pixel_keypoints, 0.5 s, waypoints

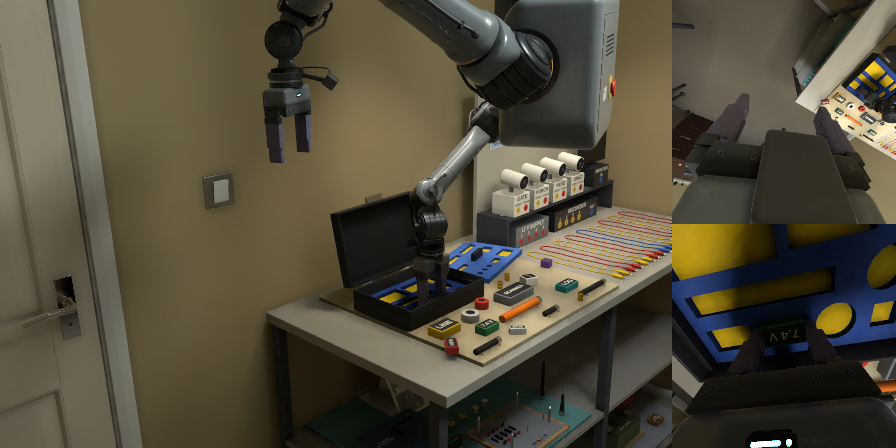R 257 201 1879, 4 96 29, 75 -22 63, 57. L -87 -141 1352, 4 96 29, 44 -28 85, 94. Base. Camera 803, -4 -96 -29

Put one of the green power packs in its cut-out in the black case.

R594547500582617497605603502 L450296500 B500500500
